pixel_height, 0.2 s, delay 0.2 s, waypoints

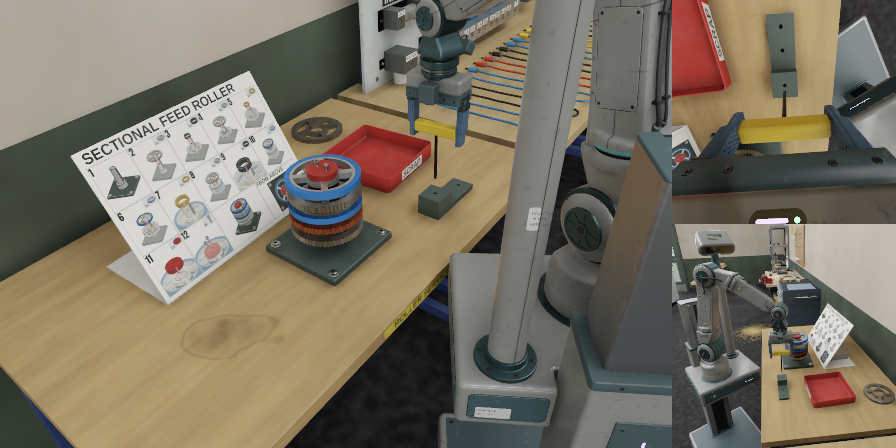R 159 501 955, 0 100 -1, 78 -1 -62, 89. Base. Camera 682, -4 59 80, 100 7 0

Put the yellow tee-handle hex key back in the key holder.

R435138169500500500490 B500500500
